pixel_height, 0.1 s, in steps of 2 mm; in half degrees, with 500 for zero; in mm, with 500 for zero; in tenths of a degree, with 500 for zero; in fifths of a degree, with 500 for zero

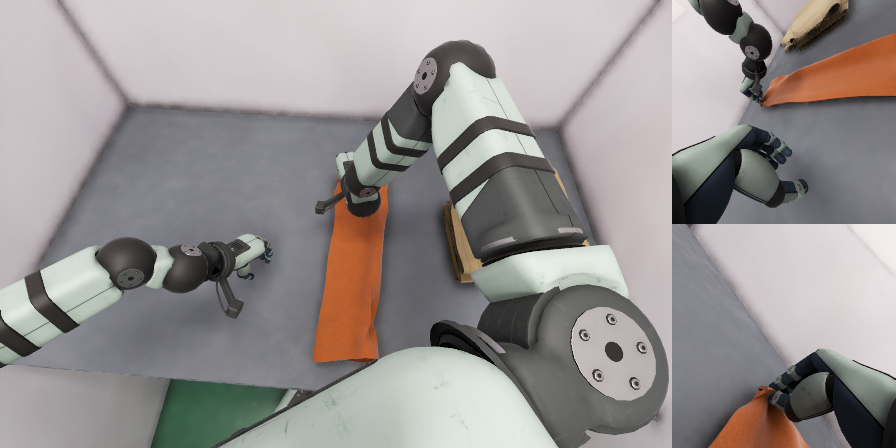R 17 650 515, -6 91 42, -14 -42 90, 0, tips 11 31 103, 18 41 105, 4 41 105, -11 38 102. L -157 624 254, 0 100 1, -57 1 -82, 33, tips 12 -17 104, 18 -62 105, 3 -62 105, -10 -63 102. Base. Head -26 60. Camera 1510, 0 87 49, 100 0 0

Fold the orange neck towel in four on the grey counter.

R341171430t508538476i496475484m501487493r500500500 L257266443500500500501t500500500i500499500m500499500r500500500 B494499501
